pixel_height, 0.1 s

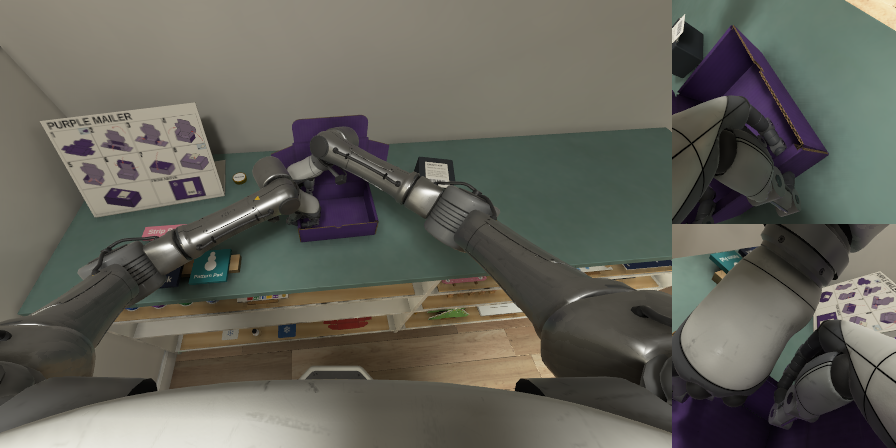R -113 623 537, -10 99 8, -99 -9 -13, 0, tips 18 43 123, 20 56 122, 7 47 80, -11 43 71. L -109 667 461, -31 95 10, -94 -29 -16, 2, tips 17 -35 120, 21 -58 121, 7 -50 68, -11 -46 60. Base. Head 0 55. Camera 704, 0 82 57, 100 0 0

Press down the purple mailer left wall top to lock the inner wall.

R300199066500500499500t500504499i500499501m500500496r500500497 L300226027499500500498t504479492i500509496m500501500r500500501 B500500500
